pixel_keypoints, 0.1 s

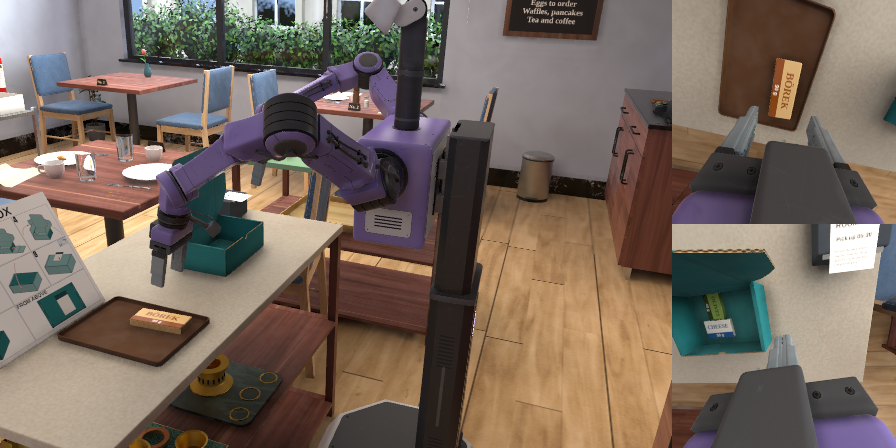R -244 -132 1809, -25 91 34, 26 -27 93, 0. L -372 108 1302, -21 89 40, 27 -34 90, 71. Base. Camera 722, 3 -93 -36

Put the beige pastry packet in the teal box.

R428379500418436498421433502 L335532516 B500500500
